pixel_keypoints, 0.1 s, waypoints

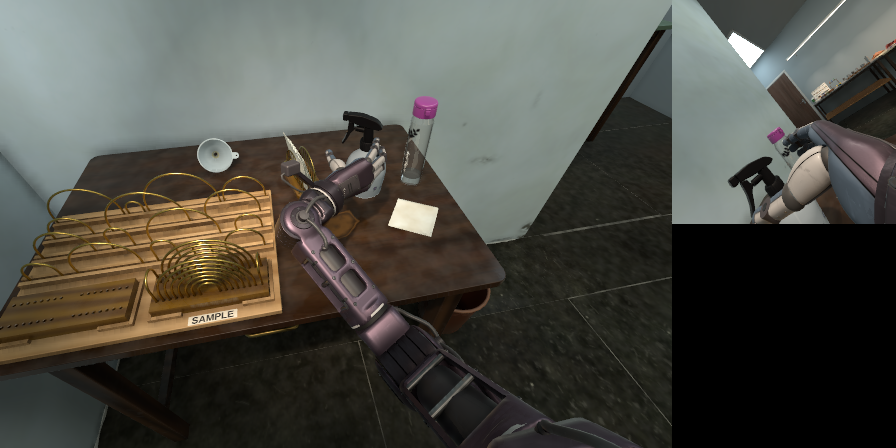R 33 -141 596, 0 -69 73, 98 -15 -15, 79, tips 12 -7 104, 18 85 105, 3 85 105, -11 85 102, -23 84 88. Base. Head -12 46. Camera 1245, 0 -70 -72

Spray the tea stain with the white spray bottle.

R511439531492386528545390531t500500500m500501500r500501501l500501500 B500500500 E500500
